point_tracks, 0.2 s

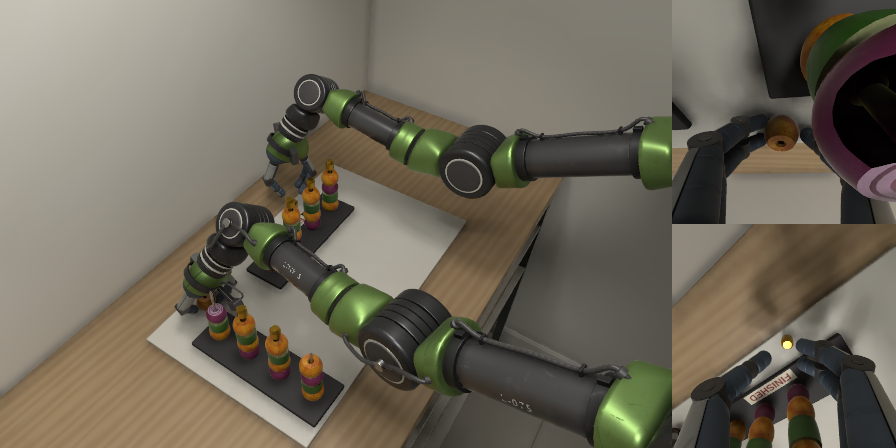R -101 -80 1248, 0 70 71, 91 -30 29, 27, tips 0 -23 146, 12 21 146, -12 22 147. L -253 147 1075, -24 49 84, -71 50 -49, 35, tips 0 26 145, 12 -26 146, -12 -26 146. Base. Camera 900, 0 -70 -71
0: (286.3, 144.1, 1.162)
1: (279.9, 190.0, 1.241)
2: (299.5, 184.2, 1.254)
3: (0.000, -0.023, 0.146)
4: (0.012, 0.021, 0.146)
5: (-0.012, 0.022, 0.147)
10: (206.7, 273.6, 0.974)
11: (192.0, 307.6, 1.061)
12: (215.7, 291.4, 1.089)
13: (0.000, 0.026, 0.145)
14: (0.012, -0.026, 0.146)
15: (-0.012, -0.026, 0.146)
base: (0.000, 0.000, 0.000)

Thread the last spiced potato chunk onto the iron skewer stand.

0: (286.4, 144.1, 1.162)
1: (279.9, 190.0, 1.241)
2: (299.5, 184.2, 1.254)
3: (0.000, -0.023, 0.145)
10: (206.7, 273.6, 0.974)
11: (196.2, 304.7, 1.066)
12: (211.7, 294.1, 1.084)
13: (0.000, 0.022, 0.145)
14: (0.012, -0.022, 0.146)
15: (-0.012, -0.022, 0.146)
